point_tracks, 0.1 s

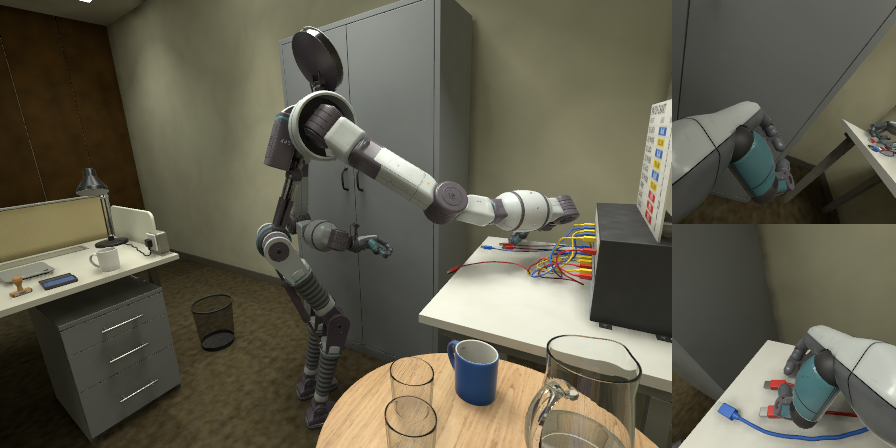R 720 78 1369, -51 74 43, 44 -20 87, 7, tips 24 39 133, 26 78 135, 9 54 93. L 244 130 1449, 85 49 -17, -32 24 -92, 5, tips 24 -40 133, 26 -77 135, 8 -54 93. Base. Camera 1251, -7 -97 -24
0: (531.5, 220.2, 1.317)
1: (509.2, 242.7, 1.357)
2: (509.1, 241.0, 1.381)
3: (0.024, 0.039, 0.133)
4: (0.026, 0.078, 0.135)
5: (0.009, 0.054, 0.093)
10: (366.9, 239.1, 1.469)
11: (390.2, 253.8, 1.437)
12: (391.2, 251.9, 1.460)
13: (0.024, -0.040, 0.133)
14: (0.026, -0.077, 0.135)
15: (0.008, -0.054, 0.093)
base: (0.000, 0.000, 0.000)

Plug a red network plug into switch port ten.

0: (529.8, 220.9, 1.323)
1: (507.4, 243.2, 1.359)
2: (507.4, 241.9, 1.383)
5: (0.009, 0.054, 0.092)
14: (0.026, -0.077, 0.136)
15: (0.008, -0.054, 0.092)
